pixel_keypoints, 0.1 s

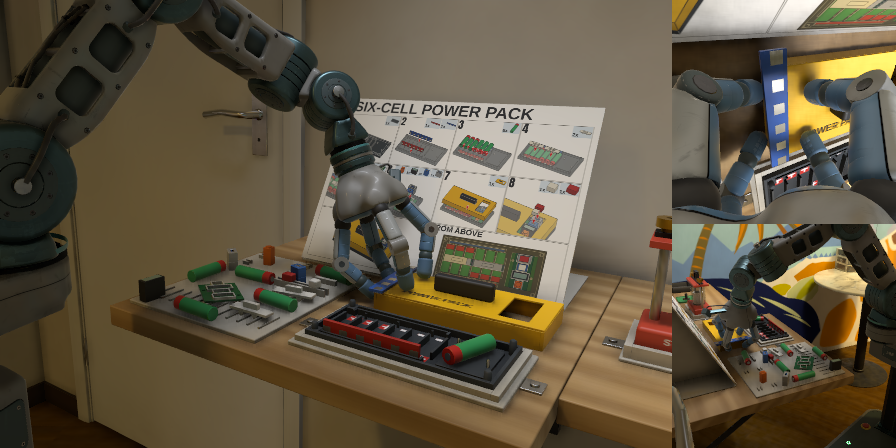R 85 74 806, 35 94 -2, 15 -8 -99, 56, tips 0 -37 157, 38 0 157, 0 37 157, -38 0 157. Base. Camera 1095, 2 -97 -24

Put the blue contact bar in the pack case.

R532455497554576493567578505t500505498i493500498m500493498r507500498 B500500500
